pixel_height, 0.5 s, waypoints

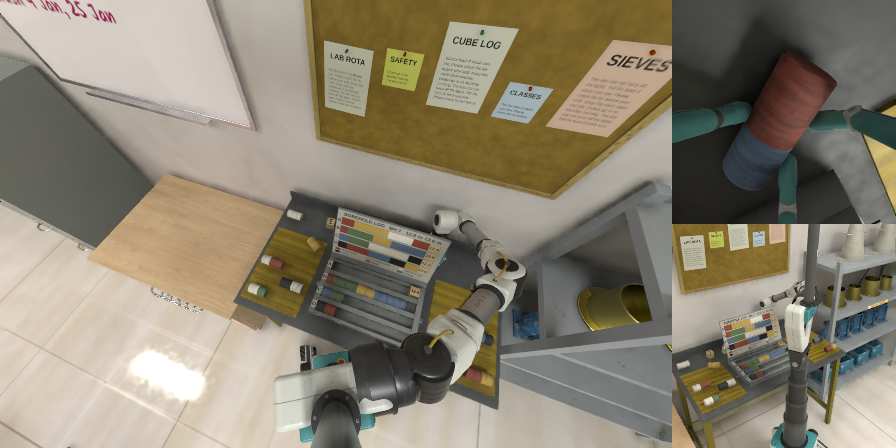R 436 1171 464, -4 96 -29, 18 -28 -94, 46, tips 0 -35 199, 21 16 197, -21 16 198. Base. Head -10 59. Camera 1191, -1 86 51, 100 1 0

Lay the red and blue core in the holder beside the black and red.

R428257070500500500482t500521496i485488495m515487495 B500500500
